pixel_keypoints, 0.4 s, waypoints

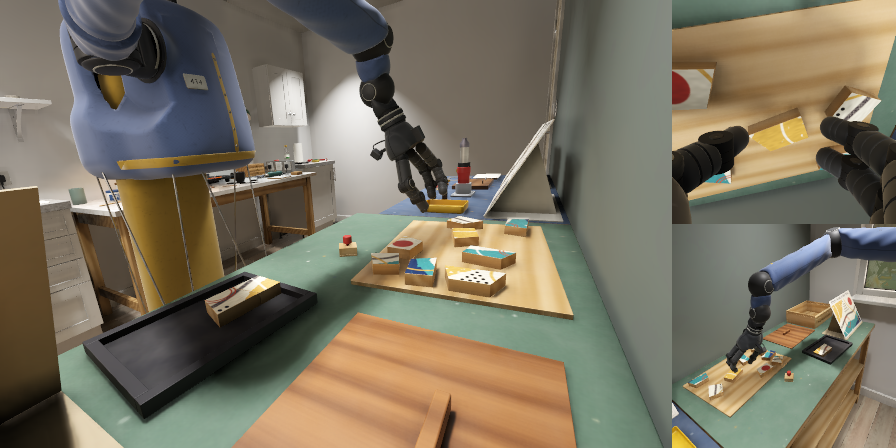R 216 -66 711, 48 87 14, 58 -43 69, 62, tips 0 -43 177, 15 42 178, -15 41 178. Camera 242, -7 -97 -25

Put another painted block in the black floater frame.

R614388569609465596629455568t500500500i500501500m500500500
